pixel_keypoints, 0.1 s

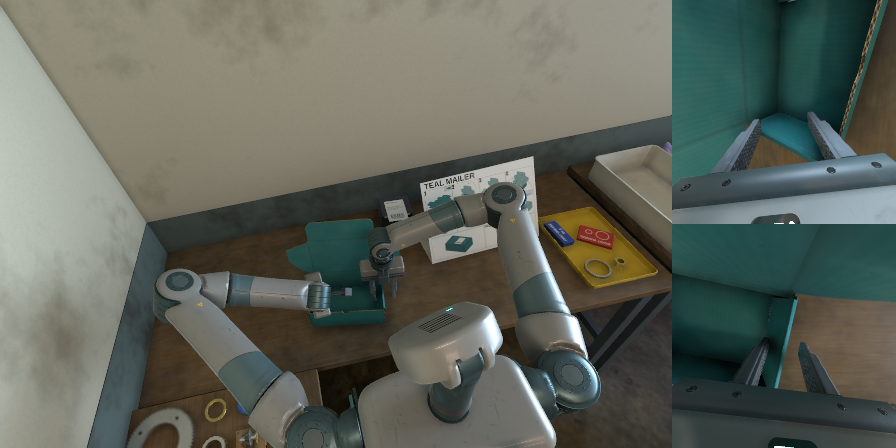R 156 233 1227, 13 70 71, 99 -12 -6, 51. L -59 231 1239, -3 15 99, 26 96 -14, 79. Base. Camera 1101, -11 -70 -71

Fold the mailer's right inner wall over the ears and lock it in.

R545569500533607498564594503 L474605504482623503477583503 B500500500
